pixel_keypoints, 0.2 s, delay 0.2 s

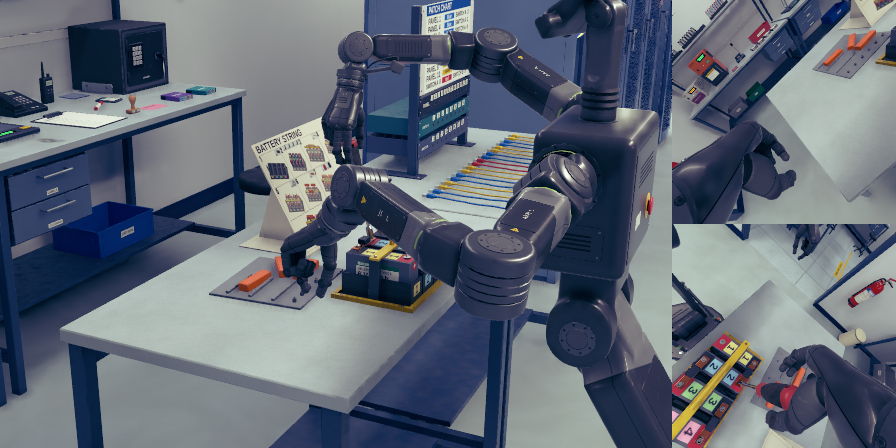R 37 -156 2031, 13 82 56, -41 56 -72, 59, tips 15 9 125, 24 84 125, 7 84 125, -10 40 66, -21 39 60. L -39 107 1563, 0 95 31, 81 18 -55, 6, tips 16 -32 124, 16 -62 126, 6 -43 74, -10 -40 66, -22 -39 59. Base. Camera 792, 0 -95 -31

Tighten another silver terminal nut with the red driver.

R507319503521379502508405504t500500500i500500500m500500500r500500500l500500500 L475492500483596499469590501t500500500i500500500m500500500l500500499 B500500500
